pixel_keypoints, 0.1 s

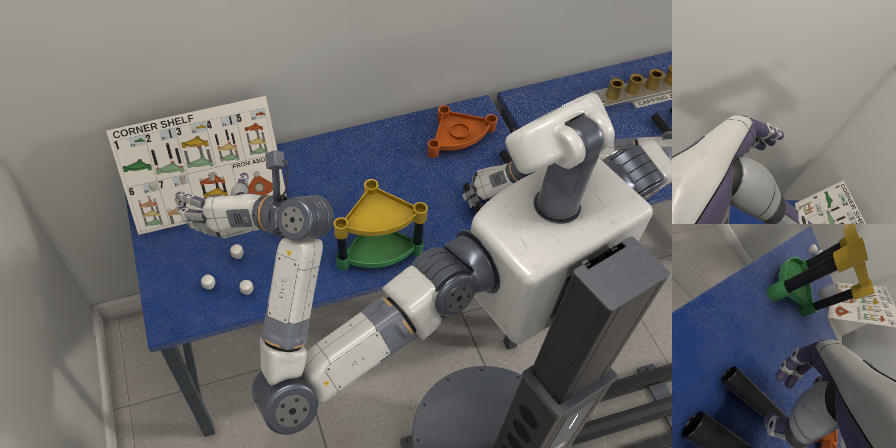R 391 -68 1968, -8 25 97, -96 24 -14, 38, tips 15 21 124, 24 73 125, 6 73 125, -10 40 66, -22 39 60. L -219 -63 1306, -37 -39 84, 91 -34 24, 96, tips 15 12 123, 21 -106 124, 4 -106 125, -13 -107 122, -28 -104 102. Base. Camera 1632, -3 -58 -81

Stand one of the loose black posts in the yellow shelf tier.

R655442503655458503632467503t500499500i500501500m500500500r500500500l500500500 L394484500
